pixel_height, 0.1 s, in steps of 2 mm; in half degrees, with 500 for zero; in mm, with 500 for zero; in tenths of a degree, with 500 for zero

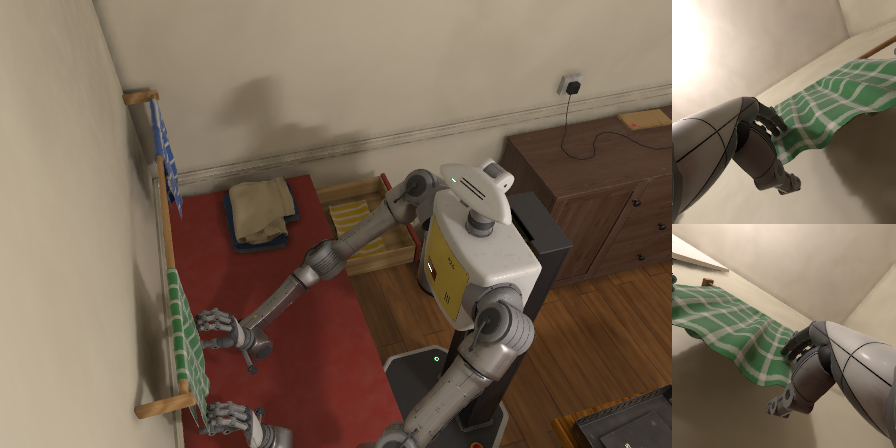R -363 1268 751, -86 -36 -36, 33 -93 14, 75, tips 11 6 134, 25 96 135, 7 97 135, -12 97 132. L -299 1265 520, -92 -36 -16, -35 93 -7, 75, tips 11 -5 134, 25 -97 135, 7 -96 135, -12 -97 132. Base. Camera 2328, 0 74 68, 100 0 0

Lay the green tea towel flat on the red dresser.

R194335532500500499499t500500500i500499500m500499500r500498500 L203419534500500499499t500500500i500502500m500501500r500502500 B500500500
